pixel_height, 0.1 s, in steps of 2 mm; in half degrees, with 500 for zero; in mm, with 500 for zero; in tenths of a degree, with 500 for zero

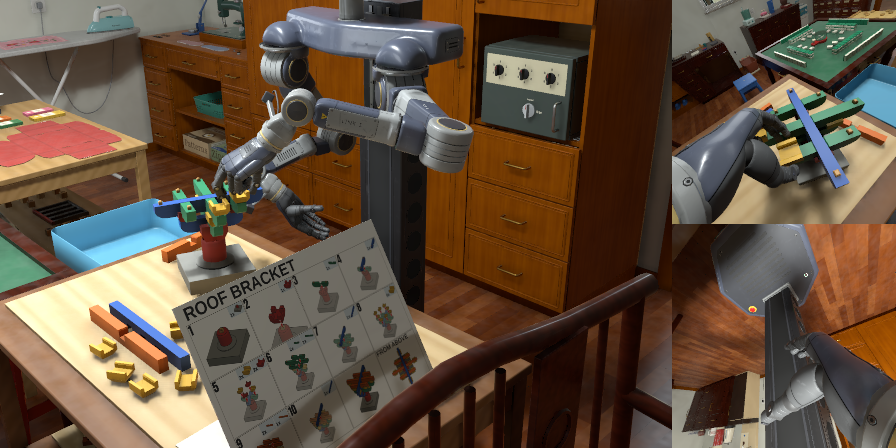R -64 843 1949, 92 13 -38, 4 91 41, 96, tips 15 -12 123, 21 106 124, 4 106 125, -13 107 122, -28 104 102. L -223 582 1524, -14 94 32, 91 0 40, 46, tips 15 -16 124, 24 -77 126, 6 -77 125, -10 -40 64, -21 -39 58. Base. Camera 1606, -1 40 92, 100 3 0

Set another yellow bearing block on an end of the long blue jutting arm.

Rt500500500 L237183521500500500501t500500500i500499500m500500500r500500501l500500500 B500500500
